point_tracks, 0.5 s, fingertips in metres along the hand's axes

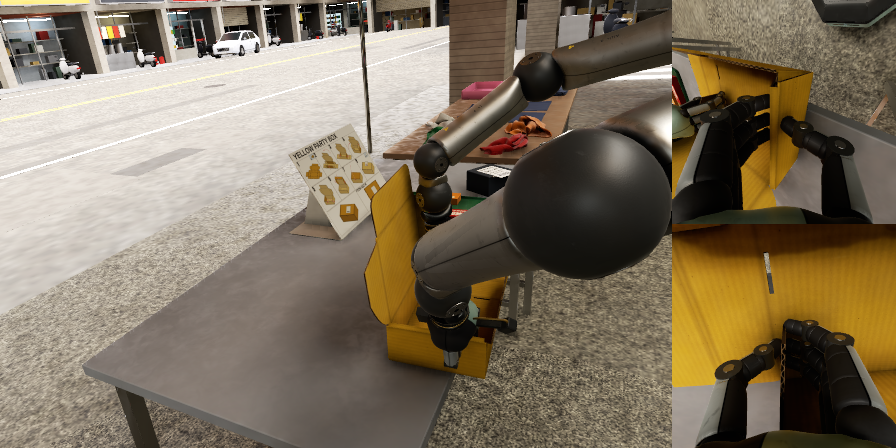R 259 152 1107, 20 92 33, -44 39 -81, 0, tips 0 -8 142, 23 9 145, 0 7 144, -23 4 142. L 216 211 844, 30 52 80, -28 85 -45, 8, tips 0 5 138, 23 -21 145, 0 -20 145, -23 -20 146. Base. Camera 614, -9 -92 -39
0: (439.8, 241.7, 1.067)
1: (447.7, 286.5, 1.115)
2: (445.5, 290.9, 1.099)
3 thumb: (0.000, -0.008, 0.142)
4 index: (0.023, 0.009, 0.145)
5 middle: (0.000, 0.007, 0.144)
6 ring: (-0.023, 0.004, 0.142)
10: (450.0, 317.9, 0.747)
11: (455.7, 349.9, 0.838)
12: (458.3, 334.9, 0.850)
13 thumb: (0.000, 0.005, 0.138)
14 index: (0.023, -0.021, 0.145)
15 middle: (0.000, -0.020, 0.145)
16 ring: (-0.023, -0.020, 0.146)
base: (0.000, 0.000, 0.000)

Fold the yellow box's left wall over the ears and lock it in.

0: (440.4, 246.4, 1.073)
1: (449.5, 290.7, 1.120)
2: (447.3, 295.1, 1.104)
3 thumb: (0.000, 0.015, 0.128)
4 index: (0.023, -0.005, 0.139)
5 middle: (0.000, -0.004, 0.140)
6 ring: (-0.023, -0.004, 0.140)
10: (455.0, 307.7, 0.789)
11: (455.8, 357.2, 0.854)
12: (458.1, 348.3, 0.868)
13 thumb: (0.000, 0.001, 0.138)
14 index: (0.023, -0.011, 0.143)
15 middle: (0.000, -0.012, 0.143)
16 ring: (-0.023, -0.012, 0.144)
base: (0.000, 0.000, 0.001)
